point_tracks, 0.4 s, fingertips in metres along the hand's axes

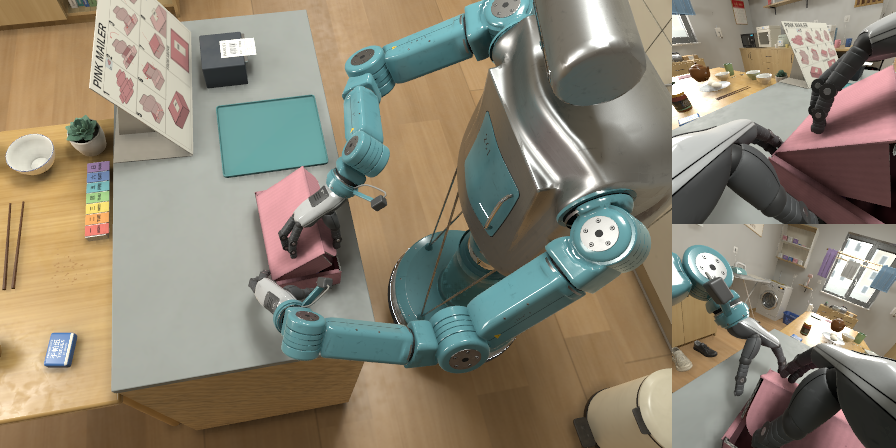R -44 46 1051, -1 76 65, -96 17 -21, 76, tips 16 1 125, 21 90 126, 5 92 125. L -100 126 1084, 25 -8 97, 93 29 -21, 90, tips 15 6 125, 22 -100 126, 4 -100 125. Base. Camera 1907, 4 -45 -89
0: (312.1, 199.1, 0.973)
1: (335.8, 241.8, 1.061)
2: (289.9, 250.1, 1.041)
3 thumb: (0.016, 0.001, 0.125)
4 index: (0.021, 0.090, 0.126)
5 middle: (0.005, 0.092, 0.125)
10: (265.4, 295.7, 0.968)
11: (311.4, 291.7, 1.072)
12: (263.2, 274.9, 1.096)
13 thumb: (0.015, 0.006, 0.125)
14 index: (0.022, -0.100, 0.126)
15 middle: (0.004, -0.100, 0.125)
base: (0.000, 0.000, 0.000)

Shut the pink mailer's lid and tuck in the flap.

0: (314.9, 202.0, 0.986)
1: (332.2, 245.6, 1.076)
2: (288.7, 251.8, 1.049)
3 thumb: (0.015, 0.004, 0.126)
5 middle: (0.004, 0.092, 0.125)
10: (265.3, 295.7, 0.968)
11: (311.4, 291.8, 1.072)
12: (263.1, 275.0, 1.096)
13 thumb: (0.015, 0.005, 0.124)
14 index: (0.021, -0.099, 0.125)
15 middle: (0.004, -0.100, 0.126)
